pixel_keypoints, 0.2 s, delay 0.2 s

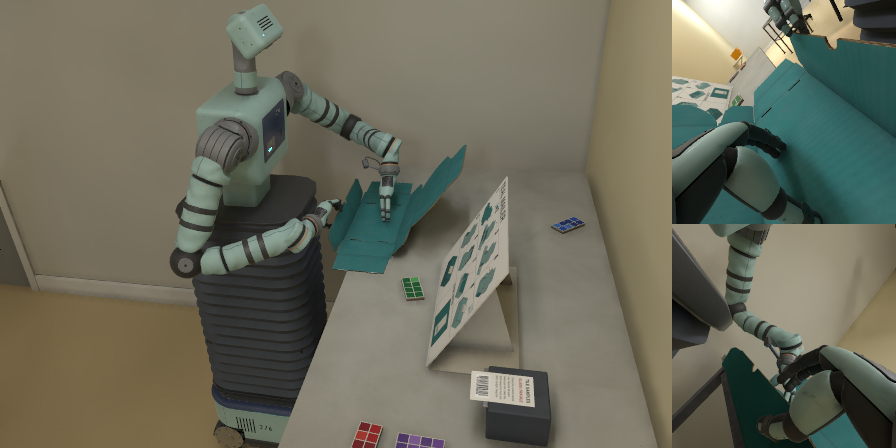R -6 -20 1770, 44 24 86, 36 -93 7, 40, tips 12 13 105, 18 66 105, 3 66 105. L 155 -36 1887, 7 87 48, 9 -49 87, 73, tips 13 4 104, 18 -83 105, 4 -81 105. Base. Camera 922, -7 -87 -49

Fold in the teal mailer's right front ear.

R478497474491524480501487476t500491500i500509500m500509500 L547432502549475500548494505t500499500i500501500m500499501
